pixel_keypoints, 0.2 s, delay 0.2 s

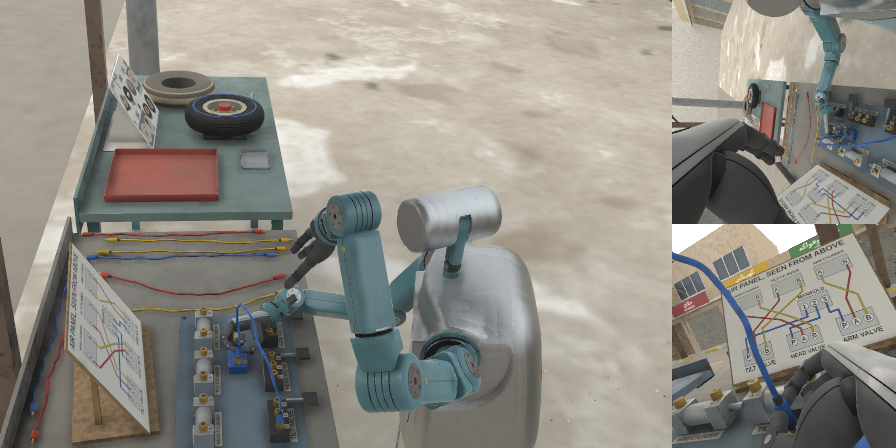R -244 324 1945, -11 79 -60, -97 -21 -9, 2, tips 19 35 106, 20 58 107, 6 45 62. L -73 77 1405, -64 66 40, -12 43 -90, 96, tips 15 12 123, 21 -106 124, 4 -106 125. Base. Camera 2153, 7 -87 -49

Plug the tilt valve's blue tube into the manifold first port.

R411637504405700504399698504t501515492i502485491m500500501 L501496500
